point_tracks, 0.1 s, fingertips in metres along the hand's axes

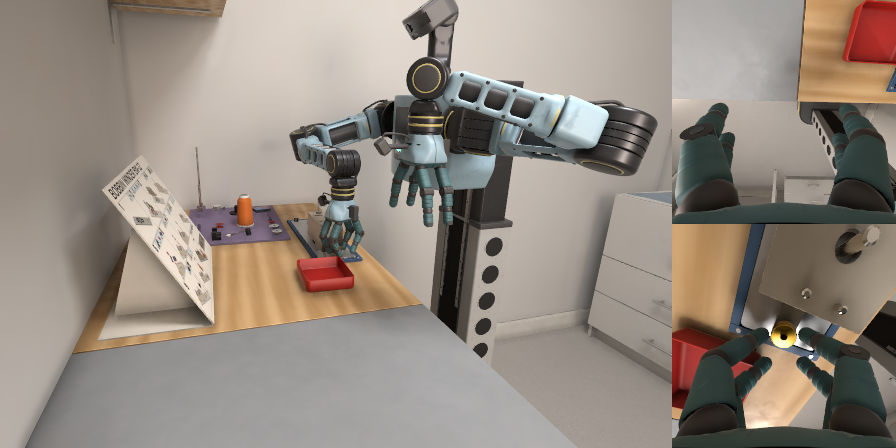R 14 64 1072, -2 96 29, 76 -17 63, 29, tips 19 -23 131, 19 23 131, -19 22 130, -19 -22 131. L 150 -28 749, -2 96 29, -31 -28 91, 112, tips 19 66 131, 19 -66 131, -19 -66 131, -19 66 131. Base. Camera 406, 2 -96 -29
0: (341.3, 202.6, 1.037)
1: (333.0, 249.7, 1.056)
2: (347.4, 245.6, 1.087)
3 thumb: (0.019, -0.023, 0.131)
4 index: (0.019, 0.023, 0.131)
5 middle: (-0.019, 0.022, 0.130)
6 ring: (-0.019, -0.022, 0.131)
10: (423.0, 140.1, 0.714)
11: (401.1, 199.2, 0.809)
12: (437.4, 217.3, 0.689)
13 thumb: (0.019, 0.066, 0.131)
14 index: (0.019, -0.066, 0.131)
15 middle: (-0.019, -0.066, 0.131)
16 ring: (-0.019, 0.066, 0.131)
base: (0.000, 0.000, 0.000)

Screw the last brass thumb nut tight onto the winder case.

0: (340.3, 203.0, 1.035)
1: (335.2, 248.9, 1.064)
2: (343.3, 247.3, 1.076)
3 thumb: (0.019, -0.013, 0.129)
4 index: (0.019, 0.009, 0.127)
5 middle: (-0.019, 0.009, 0.127)
6 ring: (-0.019, -0.008, 0.127)
10: (423.0, 140.1, 0.714)
11: (401.0, 199.2, 0.809)
12: (437.3, 217.3, 0.689)
